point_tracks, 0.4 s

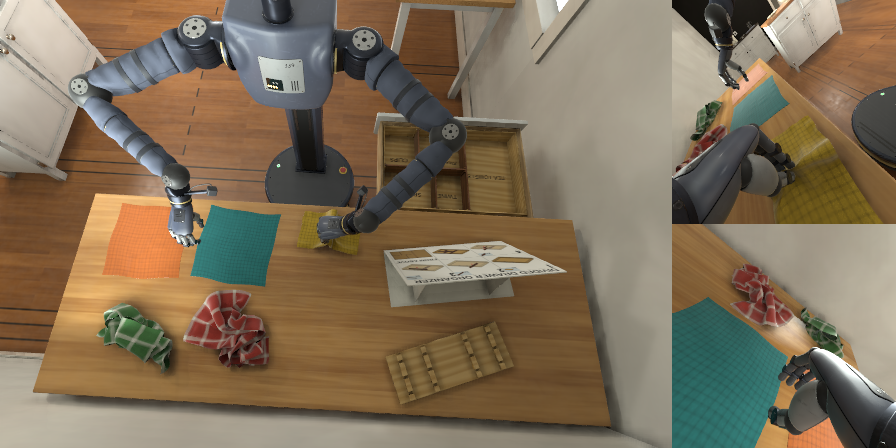R -455 29 1019, -1 33 94, -14 93 -33, 39, tips 15 20 125, 21 73 125, 4 74 125, -13 74 122, -28 76 109. L -22 22 1052, -3 31 95, 99 13 -1, 0, tips 14 -36 125, 22 -50 126, 4 -51 127, -12 -47 122, -28 -49 109. Base. Camera 1202, 1 -30 -95
0: (180.9, 219.5, 0.905)
1: (200.1, 223.6, 1.028)
2: (195.0, 240.3, 1.009)
3: (0.015, 0.020, 0.125)
4: (0.021, 0.073, 0.125)
5: (0.004, 0.074, 0.125)
6: (-0.013, 0.074, 0.122)
7: (-0.028, 0.076, 0.109)
10: (329.0, 218.0, 0.938)
11: (331.4, 229.7, 1.052)
12: (325.6, 228.9, 1.052)
13: (0.014, -0.036, 0.125)
14: (0.022, -0.050, 0.126)
15: (0.004, -0.051, 0.127)
16: (-0.012, -0.047, 0.122)
17: (-0.028, -0.049, 0.109)
base: (0.000, 0.000, 0.000)

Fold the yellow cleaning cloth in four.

0: (180.9, 219.5, 0.905)
1: (200.0, 223.7, 1.028)
2: (195.0, 240.2, 1.009)
5: (0.004, 0.073, 0.124)
6: (-0.013, 0.074, 0.121)
7: (-0.028, 0.075, 0.110)
10: (329.2, 211.4, 0.889)
11: (331.6, 224.4, 1.003)
12: (325.6, 223.5, 1.003)
13: (0.017, -0.055, 0.119)
14: (0.020, -0.040, 0.122)
15: (0.004, -0.045, 0.123)
17: (-0.028, -0.048, 0.109)
